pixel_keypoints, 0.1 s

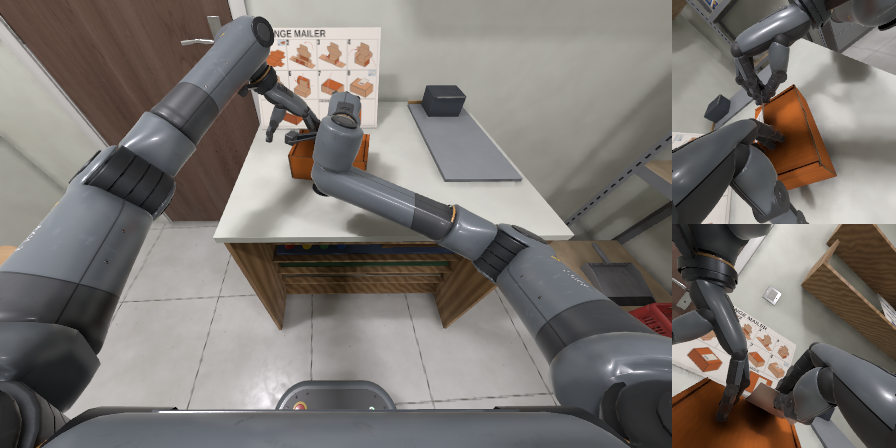R 5 -249 575, -1 -4 100, 19 -98 -4, 0, tips 16 39 123, 24 49 125, 6 51 124, -12 43 119. L -115 -230 627, -11 61 78, -98 5 -18, 96, tips 16 17 120, 29 -109 122, 6 -110 123, -18 -110 119. Base. Head 0 50. Camera 1226, 0 -64 -76

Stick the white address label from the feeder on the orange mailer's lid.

R503302497t505527487i498480490m500490495r500500500 L457309518435376511478379514t500500500i500500500m500497501r500500500 B500500500 E499500
